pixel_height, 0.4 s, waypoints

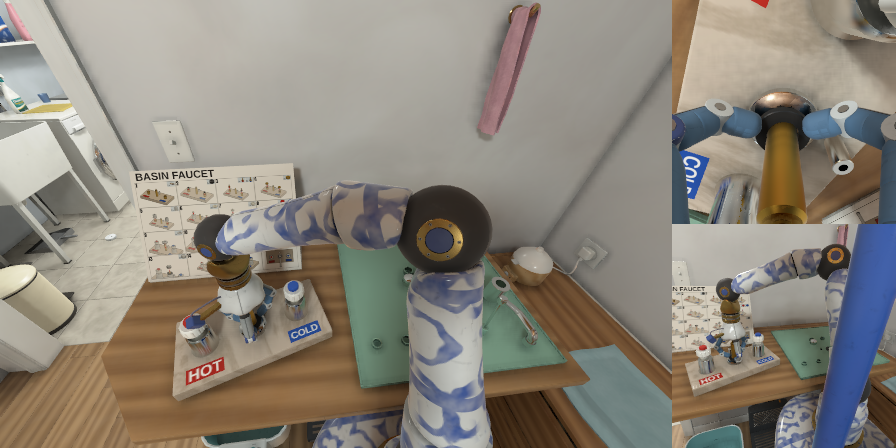R -186 522 306, 0 100 1, -34 -1 94, 33, tips 0 -26 133, 21 11 132, -21 12 132. Base. Camera 570, 0 62 78, 100 0 0

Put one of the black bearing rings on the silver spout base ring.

R251321048500500500503t500498500i501501500m499501500 B500500500
